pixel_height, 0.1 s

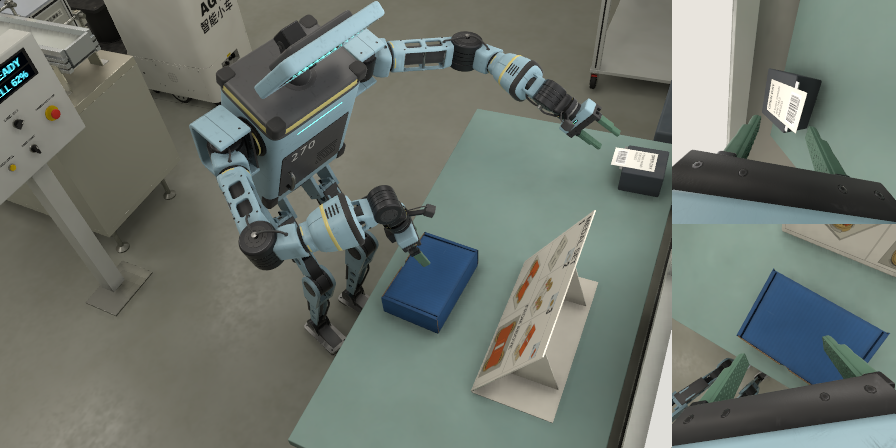R 6 1269 1067, 33 93 15, 21 8 -98, 103. L 572 1293 1411, 73 58 -36, -51 82 27, 63. Base. Camera 1423, -12 73 67, 99 16 0

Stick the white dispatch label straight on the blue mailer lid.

R417244154 L606139126500499500500
